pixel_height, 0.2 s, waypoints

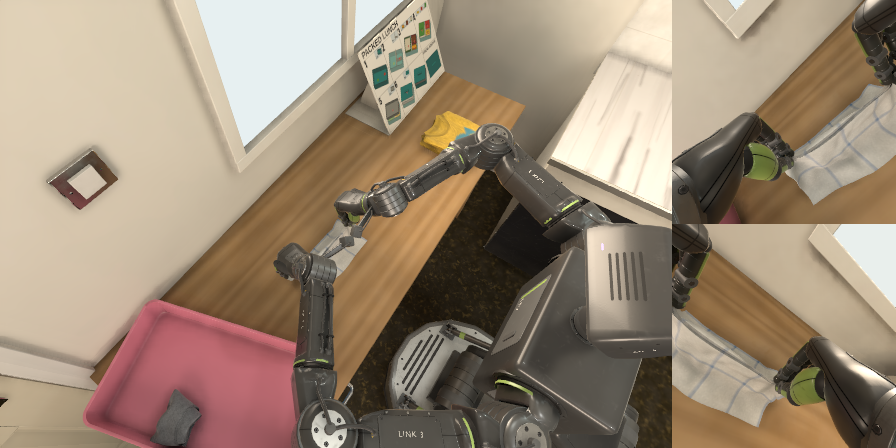R 26 891 512, -1 100 1, -79 -1 62, 0, tips 12 39 124, 21 47 125, 4 50 126, -12 47 122, -27 49 110. L -99 890 372, 1 100 1, 67 0 -74, 0, tips 15 -40 125, 21 -51 126, 4 -49 125, -12 -47 122, -28 -49 109. Base. Camera 980, -1 87 49, 100 1 0

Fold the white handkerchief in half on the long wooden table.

R352219119499496500500t506529486i498484492m501491495r500501500l500500500 L305268120499499500500t504471486i498517493m500506497r500500500l500500500 B500500500
